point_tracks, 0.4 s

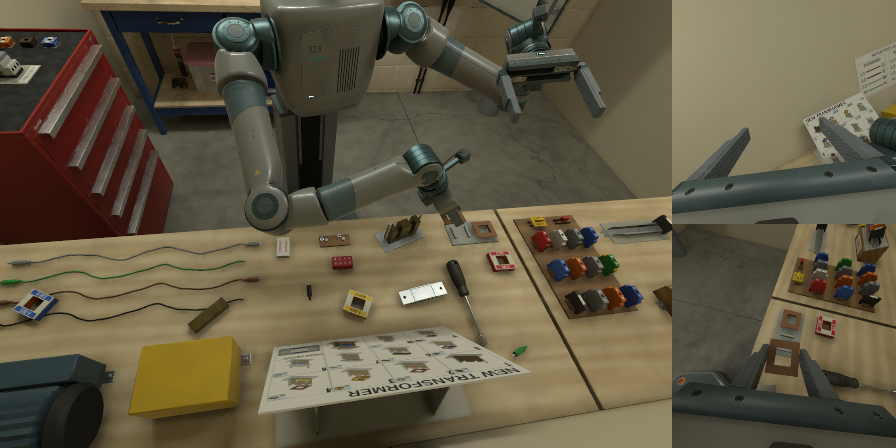R 323 -31 855, 54 36 76, 24 80 -55, 56. L 415 -212 586, -10 85 -52, -98 1 19, 128. Base. Camera 775, 6 -57 -82
0: (439.5, 192.8, 0.764)
1: (446.1, 201.2, 0.876)
2: (458.4, 222.7, 0.834)
10: (538.9, 72.9, 0.648)
11: (511.9, 113.7, 0.600)
12: (599.2, 107.8, 0.572)
base: (0.000, 0.000, 0.000)

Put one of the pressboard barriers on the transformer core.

0: (397.5, 196.9, 0.744)
1: (404.9, 202.0, 0.861)
2: (419.5, 221.6, 0.825)
10: (538.9, 72.8, 0.648)
11: (511.9, 113.8, 0.600)
12: (599.3, 107.8, 0.572)
base: (0.000, 0.000, 0.001)
